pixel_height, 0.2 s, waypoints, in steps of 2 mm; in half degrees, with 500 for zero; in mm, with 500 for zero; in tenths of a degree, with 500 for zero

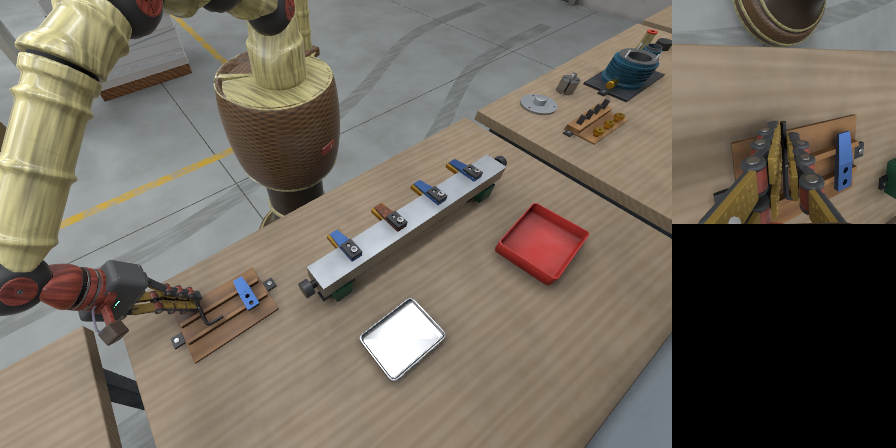R -312 590 264, 41 86 30, 70 -50 51, 5. Base. Camera 1501, -2 80 60, 100 3 0

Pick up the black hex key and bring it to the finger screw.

R187296460499499499495
